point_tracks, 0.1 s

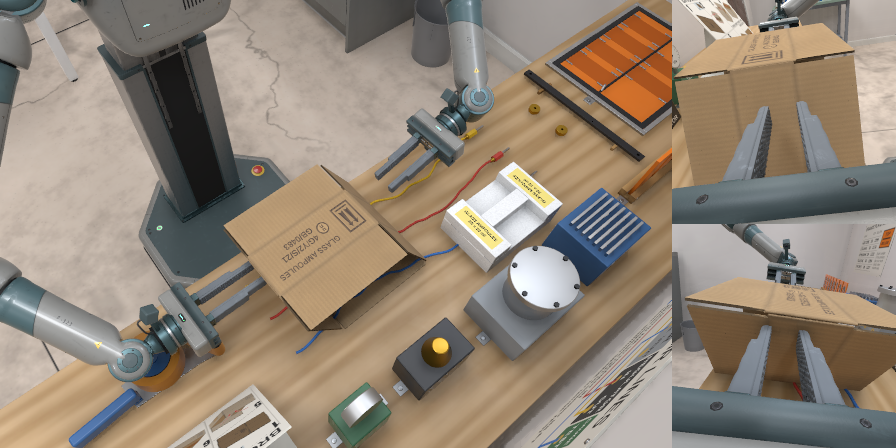R -157 98 1013, 76 -53 36, 64 67 -37, 30. L 108 -94 1126, -74 66 -12, -65 -67 37, 30. Base. Camera 1053, 2 -50 -87
0: (198.7, 311.5, 0.969)
1: (245.2, 265.2, 1.022)
2: (260.4, 283.6, 1.004)
10: (426.9, 142.6, 1.141)
11: (378.0, 171.3, 1.136)
12: (394.2, 186.3, 1.117)
base: (0.000, 0.000, 0.000)

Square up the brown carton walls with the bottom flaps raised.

0: (199.5, 311.5, 0.973)
1: (245.6, 265.2, 1.026)
2: (260.9, 283.5, 1.007)
10: (422.8, 146.2, 1.139)
11: (373.8, 174.9, 1.135)
12: (389.9, 190.0, 1.116)
